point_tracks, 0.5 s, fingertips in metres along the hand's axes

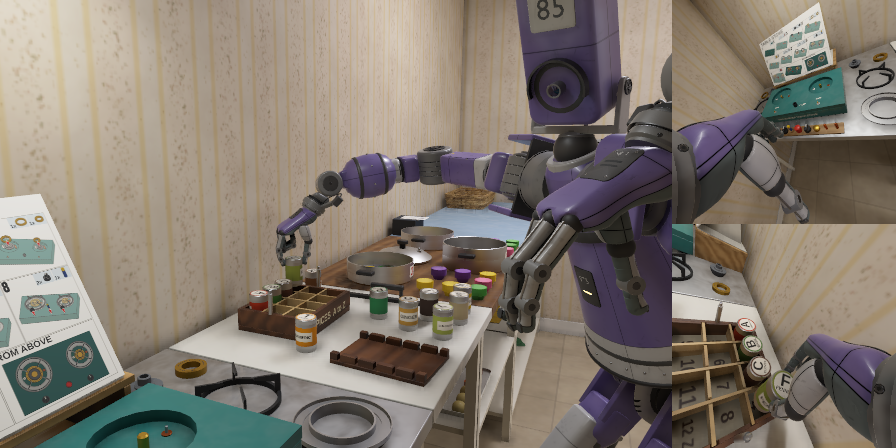R -111 95 1349, 1 99 17, -95 6 -30, 25, tips 15 19 124, 15 73 125, 6 46 63, -10 44 55. L 205 70 443, 0 98 17, 99 -3 15, 96, tips 15 12 123, 21 -106 124, 4 -106 125, -13 -107 122. Base. Camera 1292, -1 -98 -17
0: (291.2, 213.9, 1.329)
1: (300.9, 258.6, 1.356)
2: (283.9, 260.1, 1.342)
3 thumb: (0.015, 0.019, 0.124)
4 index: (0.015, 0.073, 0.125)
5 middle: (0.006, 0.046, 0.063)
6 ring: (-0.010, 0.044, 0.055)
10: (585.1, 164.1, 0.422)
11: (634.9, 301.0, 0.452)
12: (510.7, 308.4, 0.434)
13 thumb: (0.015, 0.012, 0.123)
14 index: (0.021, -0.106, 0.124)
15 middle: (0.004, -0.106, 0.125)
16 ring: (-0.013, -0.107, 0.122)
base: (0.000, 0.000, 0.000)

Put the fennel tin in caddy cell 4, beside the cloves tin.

0: (291.4, 228.5, 1.335)
1: (298.3, 273.0, 1.360)
2: (287.0, 274.0, 1.351)
3 thumb: (0.016, 0.036, 0.121)
4 index: (0.017, 0.057, 0.121)
10: (586.0, 163.4, 0.421)
11: (635.6, 300.6, 0.451)
12: (511.3, 307.9, 0.433)
